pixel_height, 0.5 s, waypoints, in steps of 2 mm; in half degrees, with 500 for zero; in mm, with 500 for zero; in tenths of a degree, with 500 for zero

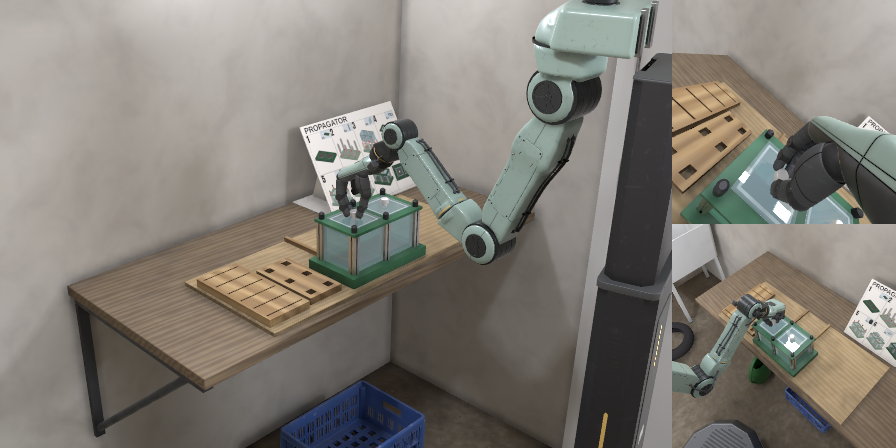R 48 870 2006, 0 100 -1, -79 0 61, 13, tips 20 39 149, 30 70 150, 8 71 150, -14 51 67. Base. Camera 1913, 0 41 91, 100 0 0

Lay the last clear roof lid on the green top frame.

R353210521500500500506t500496500i500503500m500503500r500500500 B500500500
